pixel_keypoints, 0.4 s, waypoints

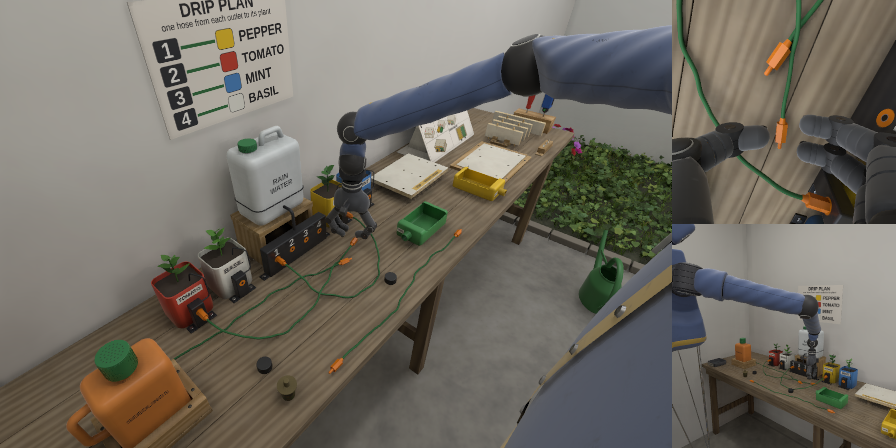R 48 34 1195, 1 79 61, -91 -24 33, 28, tips 0 -26 158, 15 24 160, -15 25 160. Base. Camera 1566, -2 -79 -61

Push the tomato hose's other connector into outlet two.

R515472508521519509509514506t500500500i500500500m500500500 B500500499
